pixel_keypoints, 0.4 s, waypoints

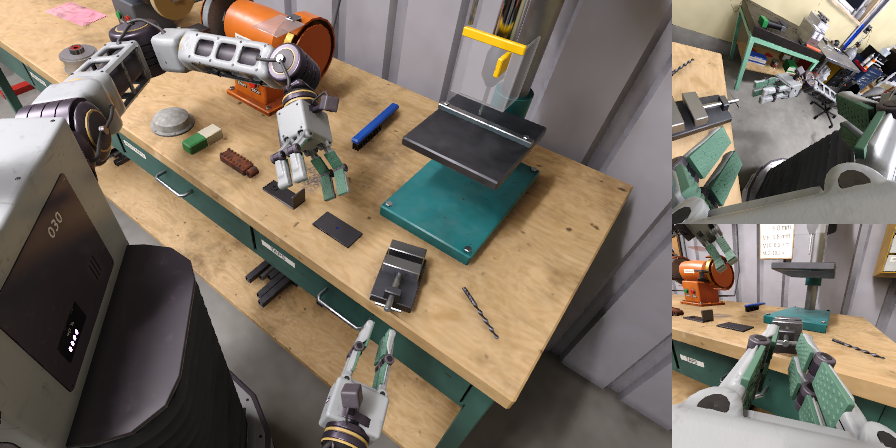R 63 190 704, 32 -69 65, 92 39 -3, 24. L -32 -55 722, 18 95 -24, -54 -11 -83, 112. Camera 698, 2 -67 -74

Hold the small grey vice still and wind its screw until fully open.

R516766542529656533552675536 L465352456462442449493465475
